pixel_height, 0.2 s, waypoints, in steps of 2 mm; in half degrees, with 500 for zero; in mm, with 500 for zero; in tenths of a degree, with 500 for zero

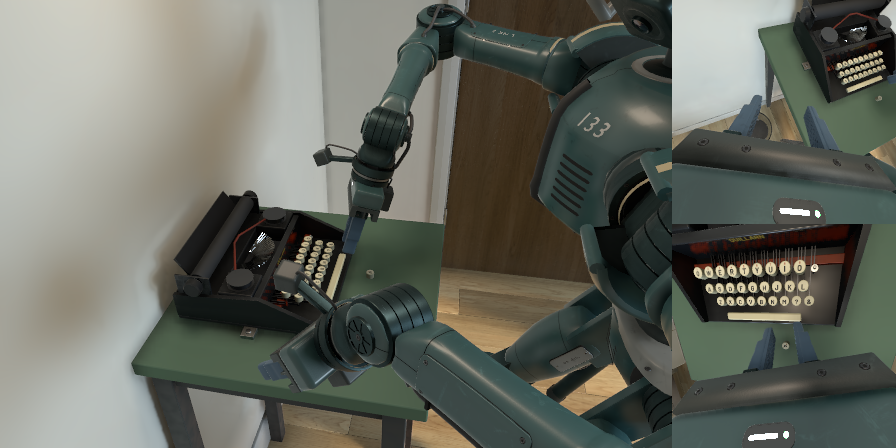R 7 575 761, -28 95 -12, -1 13 99, 27. L -68 500 443, -51 71 48, 70 1 72, 60. Base. Camera 1444, -2 58 82, 100 3 0

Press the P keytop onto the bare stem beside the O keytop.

R358244432492459518500 L290352472 B500500500
